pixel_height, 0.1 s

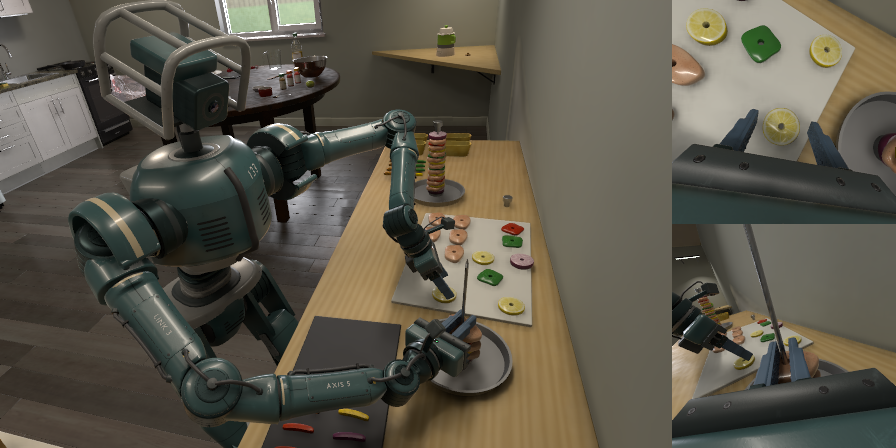R 203 600 633, 72 1 69, 69 0 -72, 14. L 207 655 818, 51 86 -2, -4 0 -100, 70. Base. Camera 704, -4 50 87, 100 9 0

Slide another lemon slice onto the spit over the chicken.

R464327081499500501499 L444282049500500500500 B500500500
